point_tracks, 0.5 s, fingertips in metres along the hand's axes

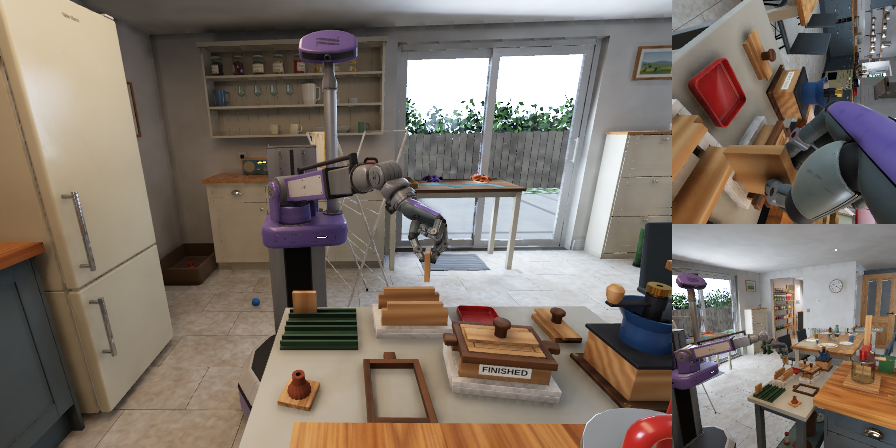R 209 74 745, -13 92 -36, 98 6 -20, 8, tips 15 37 122, 23 60 122, 6 58 123, -8 28 64, -17 31 56. Base. Camera 458, -2 -96 -28
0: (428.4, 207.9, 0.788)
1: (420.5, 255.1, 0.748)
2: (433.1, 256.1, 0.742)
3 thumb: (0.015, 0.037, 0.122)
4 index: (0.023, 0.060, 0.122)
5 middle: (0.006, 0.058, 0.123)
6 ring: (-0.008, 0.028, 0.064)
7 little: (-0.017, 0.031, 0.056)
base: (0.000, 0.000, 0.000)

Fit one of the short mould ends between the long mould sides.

0: (433.3, 219.9, 0.794)
1: (433.0, 268.0, 0.748)
2: (441.8, 268.3, 0.747)
3 thumb: (0.014, 0.049, 0.117)
4 index: (0.022, 0.057, 0.121)
5 middle: (0.006, 0.049, 0.120)
6 ring: (-0.008, 0.029, 0.063)
7 little: (-0.016, 0.031, 0.058)
